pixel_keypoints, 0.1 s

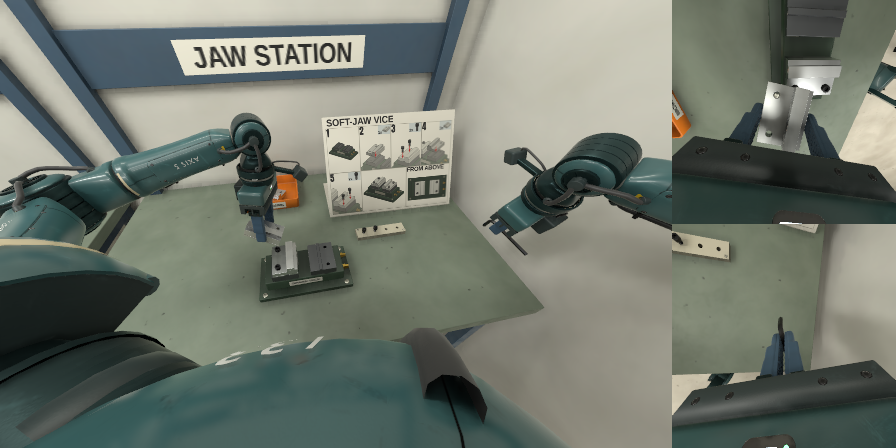R 346 6 474, 10 38 92, 86 -50 12, 5. L -164 7 521, -6 79 60, -2 60 -80, 58. Base. Head 20 46. Camera 520, 0 -69 -72

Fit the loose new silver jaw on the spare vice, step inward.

R703462499658506500665499499 L434433498432519500448494483 B500500500
